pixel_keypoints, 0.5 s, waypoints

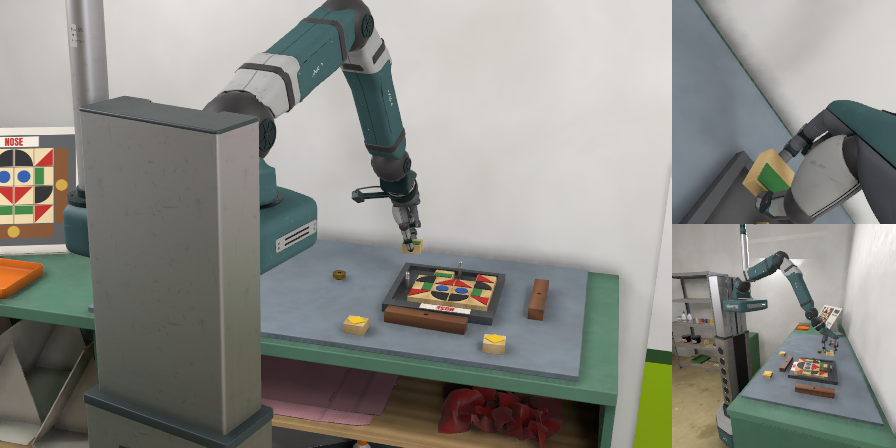R 164 36 2091, 20 94 28, 23 -33 92, 22, tips 15 21 124, 15 71 126, 6 45 63. Base. Camera 821, 2 -94 -33

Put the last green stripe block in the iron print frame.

R577458495586541498588534491t500511498i501489498m500500500 B500500500
